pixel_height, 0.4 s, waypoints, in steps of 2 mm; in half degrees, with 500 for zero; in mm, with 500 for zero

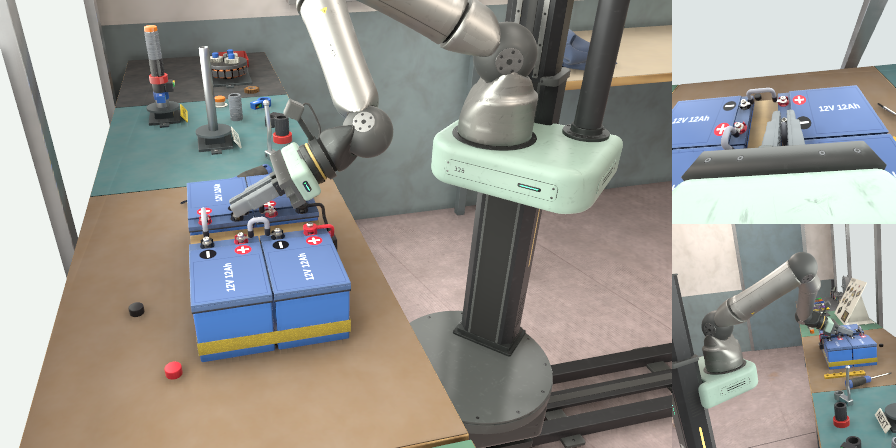R -150 419 789, -87 44 -20, -22 0 97, 8. Camera 1312, 0 50 87, 100 1 0

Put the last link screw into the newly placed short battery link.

R239206445501500499498
